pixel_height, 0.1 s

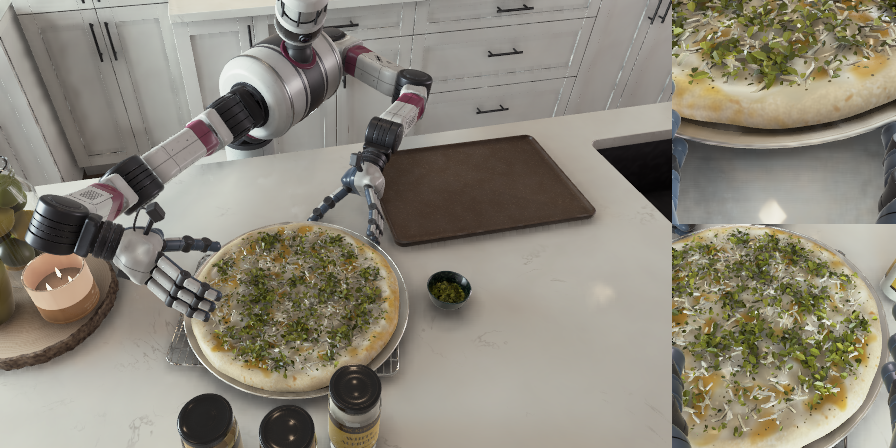R -208 647 582, 86 50 4, 13 -14 -98, 126, tips 0 -76 145, 23 74 147, 0 75 146, -23 74 146. L 15 764 821, -39 44 -81, -86 14 50, 126, tips 0 75 145, 23 -74 147, 0 -75 146, -23 -74 147. Camera 801, 0 68 73, 100 0 0

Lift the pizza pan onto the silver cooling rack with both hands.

Rt500500500i500500500m500500500r500500500 L343224037m500501500r500500500
